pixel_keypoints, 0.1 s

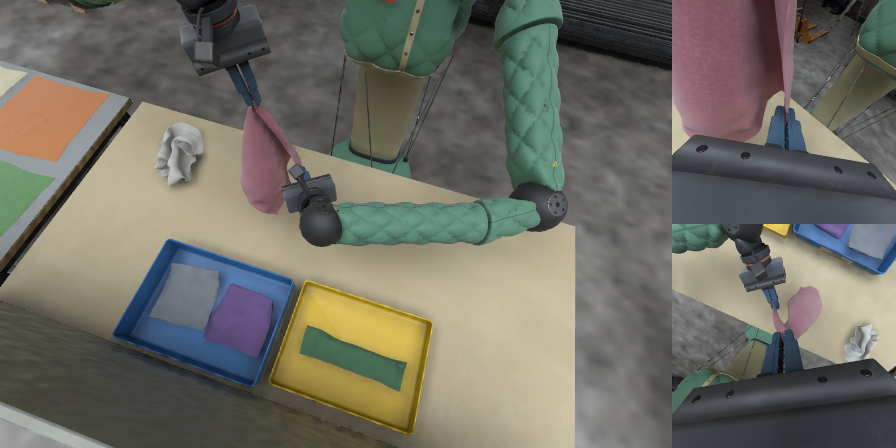R -145 -220 524, 13 44 89, -94 33 -3, 4. L -85 -126 749, -28 -61 75, 95 -27 13, 2. Base. Camera 847, 4 -39 -92

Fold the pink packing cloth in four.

R381202499423305499406311499 L483460484473423490464428489 B500500500
